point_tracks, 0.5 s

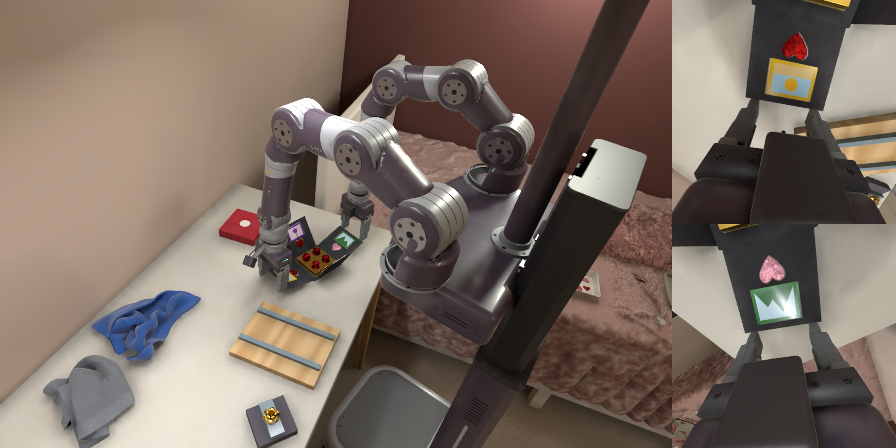R 58 18 1364, -7 77 63, -70 -48 52, 68. L -172 148 1173, -11 76 64, 70 51 -50, 68. Base. Camera 1676, 9 -77 -63
0: (357.1, 198.0, 1.288)
1: (363.6, 235.7, 1.341)
2: (343.3, 221.9, 1.387)
10: (272.5, 245.3, 1.096)
11: (282.3, 286.9, 1.151)
12: (261.9, 268.4, 1.194)
base: (0.000, 0.000, 0.000)

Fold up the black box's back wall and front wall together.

0: (349.7, 191.1, 1.275)
1: (357.1, 228.6, 1.332)
2: (334.4, 216.4, 1.369)
10: (282.3, 240.6, 1.082)
11: (294.4, 281.7, 1.140)
12: (270.0, 265.9, 1.177)
